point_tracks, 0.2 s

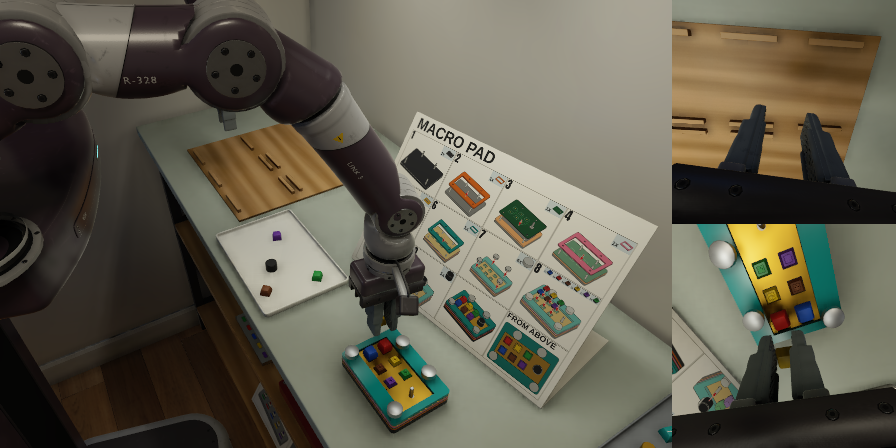R 70 149 786, -1 77 63, -93 23 -29, 17. L -252 -240 1200, 0 78 62, -41 -57 72, 36. Base. Camera 683, -1 -78 -63
0: (386.7, 263.6, 0.710)
1: (392.1, 317.3, 0.791)
2: (370.1, 324.2, 0.780)
10: (219.0, 69.8, 1.126)
11: (223.4, 114.8, 1.220)
12: (229.6, 124.9, 1.180)
base: (0.000, 0.000, 0.000)

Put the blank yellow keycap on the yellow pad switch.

0: (404.8, 285.7, 0.685)
1: (406.8, 338.7, 0.767)
2: (388.2, 347.4, 0.754)
10: (218.9, 69.8, 1.126)
11: (223.3, 114.7, 1.220)
12: (229.5, 124.9, 1.180)
